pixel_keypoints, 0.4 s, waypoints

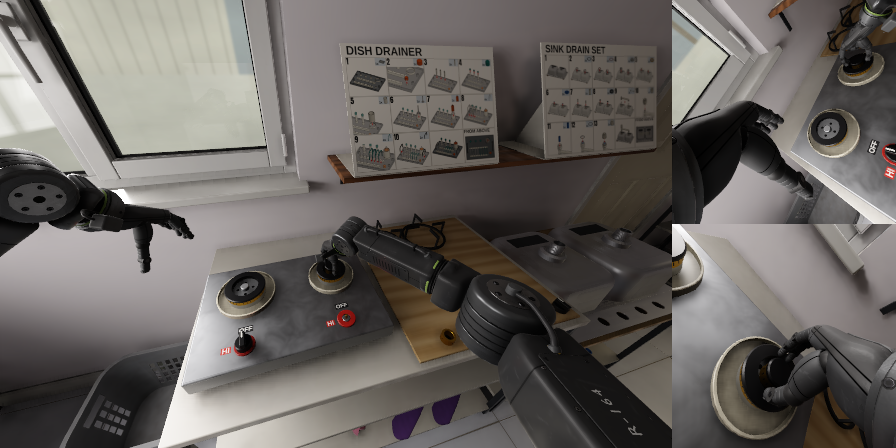R -15 123 676, 0 82 57, -40 -53 75, 45, tips 13 10 105, 20 68 105, 6 68 105, -9 34 55, -18 33 50. L -326 50 436, 0 83 56, -23 54 -81, 81, tips 13 10 103, 18 -89 104, 3 -90 105, -11 -90 102, -24 -88 86. Base. Camera 1372, 0 -83 -56

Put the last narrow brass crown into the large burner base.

R509510449512569458504550451t500500500i500500500m500499500r500500500l500500500 B500500500
